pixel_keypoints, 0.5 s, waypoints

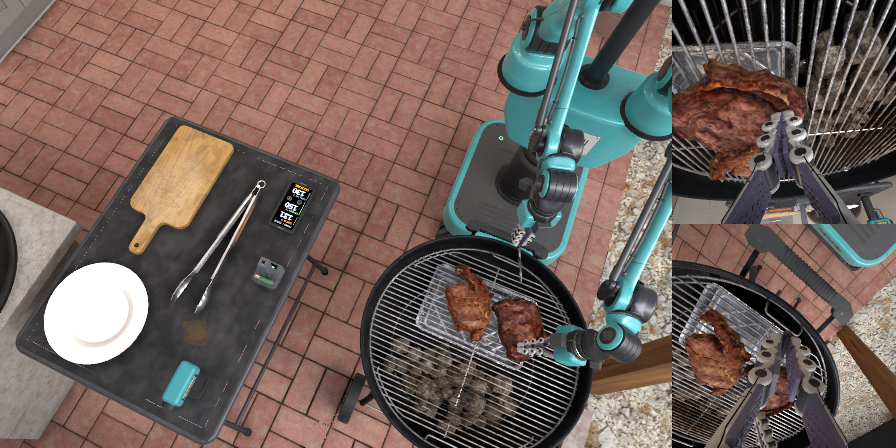R 473 39 1322, 0 47 88, 100 -3 1, 7. L 478 313 1302, -46 25 85, -23 89 -38, 0. Camera 2059, 0 -39 -92

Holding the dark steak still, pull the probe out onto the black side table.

R698488500678521500685522500 L724681504685690504686678504
